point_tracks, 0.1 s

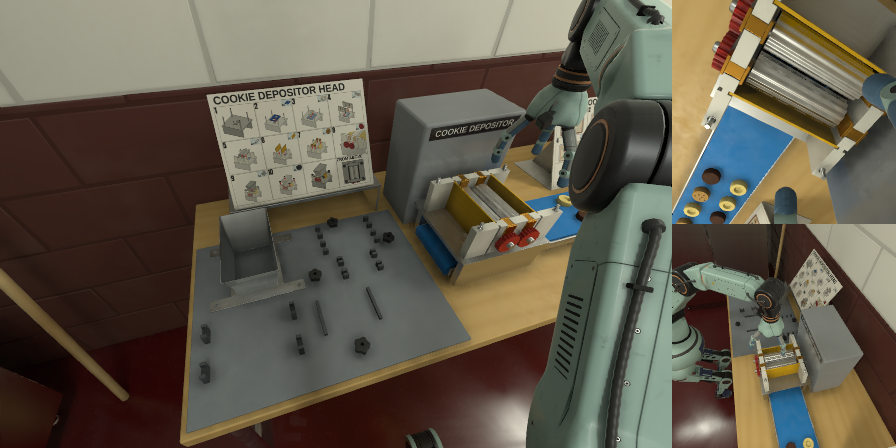R 412 -138 613, 0 71 70, -29 -67 68, 126, tips 0 -86 143, 54 32 150, -55 34 150. Base. Camera 1437, 0 -71 -70
0: (559.1, 101.6, 0.529)
1: (556.1, 177.6, 0.564)
2: (504.3, 142.0, 0.663)
3: (0.000, -0.086, 0.143)
4: (0.054, 0.032, 0.150)
5: (-0.055, 0.034, 0.150)
base: (0.000, 0.000, 0.000)

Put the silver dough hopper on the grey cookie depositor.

0: (550.9, 103.4, 0.531)
1: (551.8, 181.5, 0.559)
2: (495.6, 141.7, 0.670)
3: (0.000, -0.092, 0.140)
4: (0.080, 0.046, 0.140)
5: (-0.080, 0.047, 0.140)
